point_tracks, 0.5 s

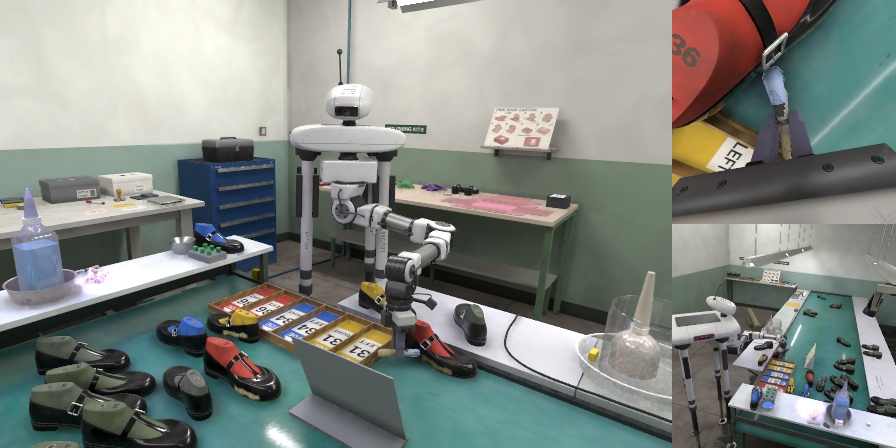R 164 336 1117, 0 99 16, 22 15 -96, 14. Base. Camera 1326, 2 -97 -24
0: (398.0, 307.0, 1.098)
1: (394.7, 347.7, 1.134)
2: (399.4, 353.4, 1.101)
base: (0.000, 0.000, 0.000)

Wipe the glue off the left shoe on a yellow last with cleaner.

0: (414.3, 304.2, 1.045)
1: (412.2, 346.9, 1.079)
2: (410.3, 350.5, 1.061)
